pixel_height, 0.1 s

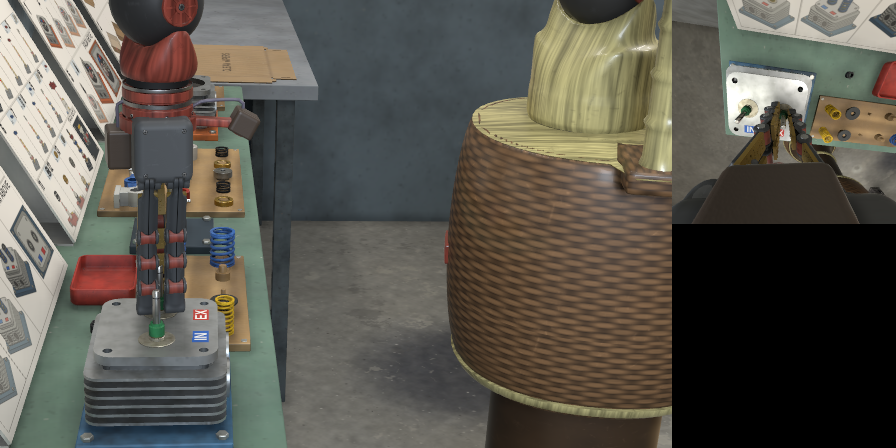R -152 425 962, 0 100 0, -28 0 96, 12. Camera 534, 2 34 94, 100 -5 0

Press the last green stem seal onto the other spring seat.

R157285113500500500511
